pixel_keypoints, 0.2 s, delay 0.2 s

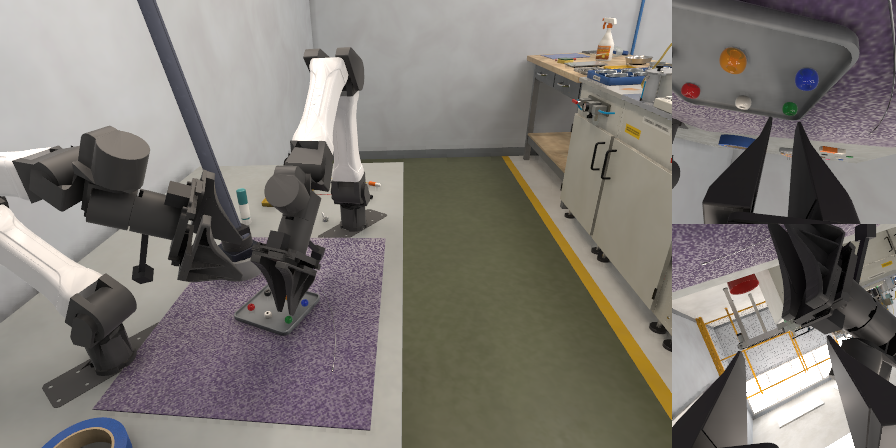R -150 48 634, 89 24 38, -17 -61 77, 75. L -85 144 749, -26 95 -18, 87 15 -46, 22. Camera 487, -7 -89 -44

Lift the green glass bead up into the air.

R312521500 L469531501
